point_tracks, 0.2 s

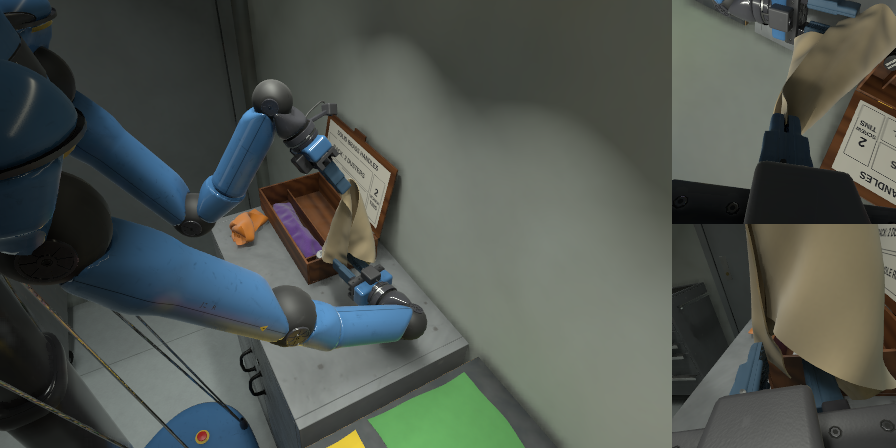R 20 92 1022, -60 -52 61, 80 -39 46, 33. L 12 -81 881, 58 66 47, -44 -23 87, 2. Base. Camera 880, 0 -76 -65
0: (375.9, 290.9, 0.949)
1: (334.7, 265.4, 1.010)
2: (351.6, 256.1, 1.034)
10: (305.8, 141.7, 0.824)
11: (338.5, 183.8, 0.890)
12: (343.2, 185.4, 0.871)
base: (0.000, 0.000, 0.000)

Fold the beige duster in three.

0: (375.9, 290.9, 0.950)
1: (336.5, 264.5, 1.013)
2: (349.9, 257.1, 1.032)
10: (305.7, 141.7, 0.824)
11: (338.6, 183.9, 0.889)
12: (343.0, 185.4, 0.871)
